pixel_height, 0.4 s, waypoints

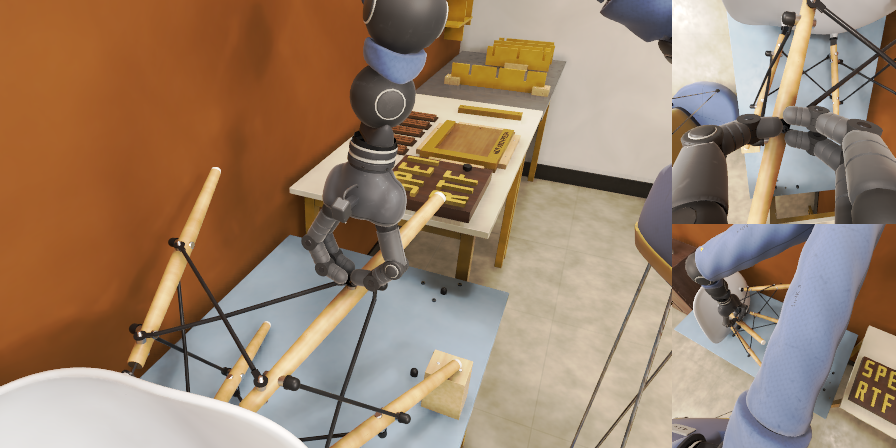R 18 451 599, -14 99 -4, -86 -10 50, 1, tips 0 -13 159, 15 8 159, -15 12 160. Base. Camera 889, 0 51 86, 100 0 0

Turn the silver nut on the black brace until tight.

R346277437500590499499t500507496i500497498m500493497 B500500500
